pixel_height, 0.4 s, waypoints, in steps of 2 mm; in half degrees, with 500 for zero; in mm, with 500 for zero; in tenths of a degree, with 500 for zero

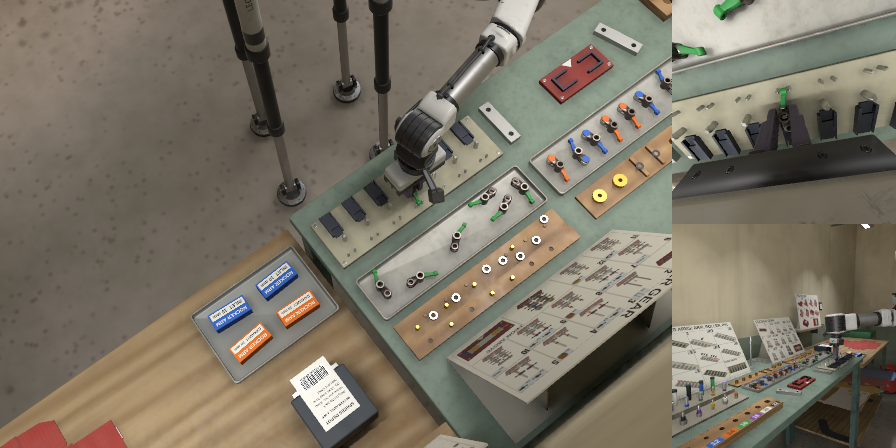R 80 1348 618, 0 100 0, -80 0 -60, 16. Base. Camera 2236, -5 93 37, 100 5 0

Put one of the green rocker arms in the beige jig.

R412187444500500500511 B500500500
